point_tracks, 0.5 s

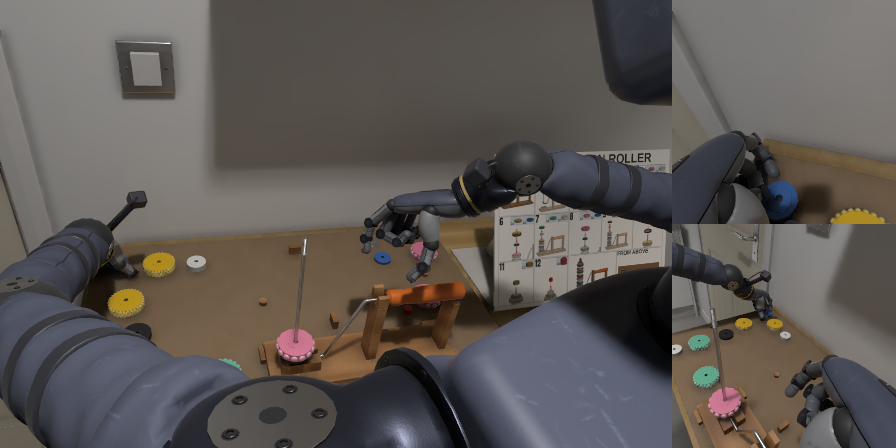R 77 54 730, -39 89 22, -75 -45 48, 45, tips 15 6 121, 15 88 122, 6 44 74, -10 40 66, -21 39 59. L -410 77 958, 17 54 83, 79 42 -44, 27, tips 17 -18 107, 16 -76 107, 6 -44 74, -10 -40 66, -22 -39 60. Base. Camera 670, 11 -81 -58
0: (423.9, 185.1, 0.703)
1: (406.4, 271.0, 0.714)
2: (370.7, 249.4, 0.745)
3: (0.015, 0.006, 0.121)
4: (0.015, 0.088, 0.122)
5: (0.006, 0.044, 0.074)
6: (-0.010, 0.040, 0.066)
7: (-0.021, 0.039, 0.059)
10: (83.5, 230.3, 0.859)
11: (128.0, 269.0, 0.947)
12: (113.1, 257.6, 0.968)
13: (0.017, -0.018, 0.107)
14: (0.016, -0.076, 0.107)
15: (0.006, -0.044, 0.074)
16: (-0.010, -0.040, 0.066)
17: (-0.022, -0.039, 0.060)
base: (0.000, 0.000, 0.000)

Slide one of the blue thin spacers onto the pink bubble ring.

0: (423.6, 185.2, 0.704)
1: (406.1, 271.0, 0.715)
2: (370.4, 249.4, 0.746)
3: (0.015, 0.007, 0.121)
10: (83.7, 230.8, 0.859)
11: (126.7, 268.4, 0.950)
12: (114.4, 259.1, 0.967)
13: (0.017, -0.023, 0.107)
14: (0.017, -0.068, 0.108)
17: (-0.021, -0.039, 0.060)
